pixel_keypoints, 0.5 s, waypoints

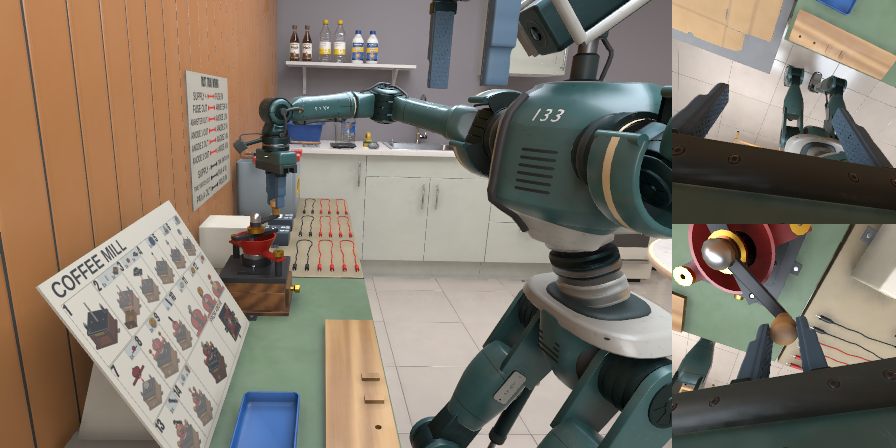R -143 -55 1092, -3 96 27, -63 -23 75, 26. L 118 -140 428, -3 96 27, -17 -27 95, 110. Base. Camera 1224, 3 -96 -26

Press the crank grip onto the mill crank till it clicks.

R439392501442468510437465492 L638101500 B500500500
